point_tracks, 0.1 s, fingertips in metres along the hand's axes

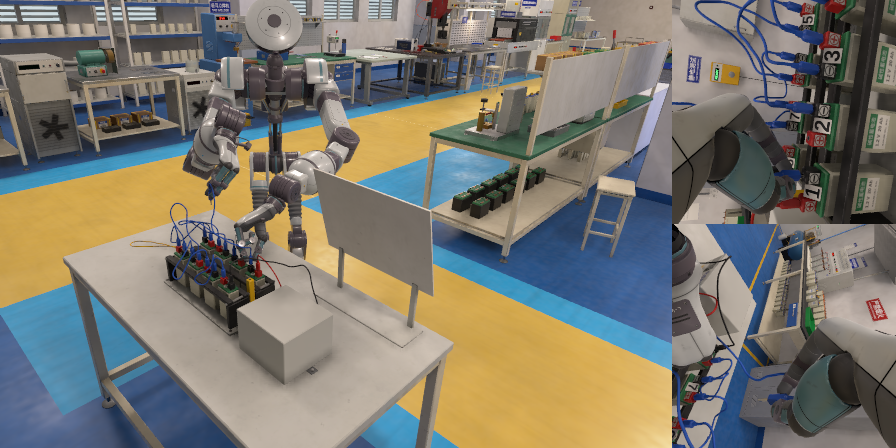R -378 -98 1411, -52 85 -2, 54 31 -78, 0, tips 22 46 152, 24 73 154, 9 56 78. L -267 101 1460, 8 95 -30, 96 1 28, 0, tips 21 -45 152, 25 -71 155, 9 -55 79. Base. Camera 920, 3 -90 -44
0: (230.9, 156.9, 1.413)
1: (209.1, 189.8, 1.418)
2: (211.3, 191.5, 1.403)
3 thumb: (0.022, 0.046, 0.152)
4 index: (0.024, 0.073, 0.154)
5 middle: (0.009, 0.056, 0.078)
10: (248.8, 218.9, 1.497)
11: (253.0, 255.1, 1.463)
12: (246.6, 255.2, 1.457)
13 thumb: (0.021, -0.045, 0.152)
14 index: (0.025, -0.071, 0.155)
15 middle: (0.009, -0.055, 0.079)
base: (0.000, 0.000, 0.000)

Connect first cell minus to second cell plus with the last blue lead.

0: (231.0, 157.3, 1.412)
1: (209.2, 190.2, 1.418)
2: (211.3, 191.9, 1.402)
3 thumb: (0.024, 0.057, 0.149)
4 index: (0.026, 0.062, 0.150)
10: (250.2, 222.8, 1.502)
11: (254.7, 258.9, 1.470)
12: (248.3, 259.1, 1.464)
13 thumb: (0.026, -0.073, 0.141)
14 index: (0.030, -0.043, 0.143)
